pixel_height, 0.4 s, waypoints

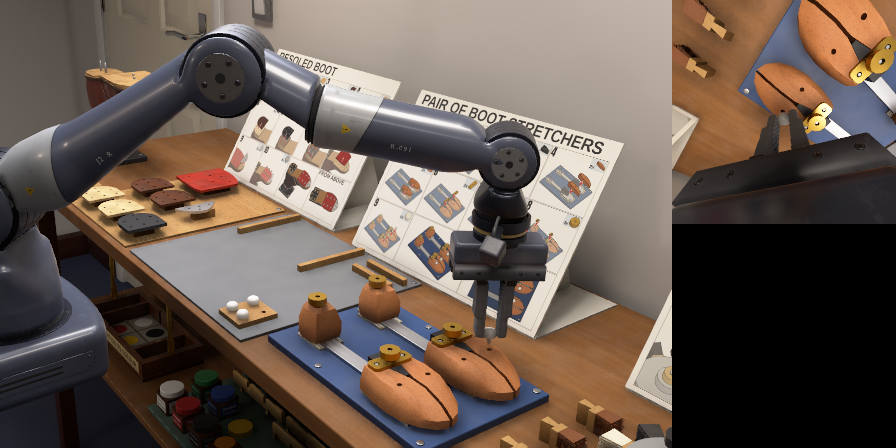R 202 501 950, -1 100 0, -100 -1 -1, 17. Base. Camera 577, 1 36 93, 100 -2 0

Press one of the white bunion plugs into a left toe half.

R490331068500500500483 B500499500
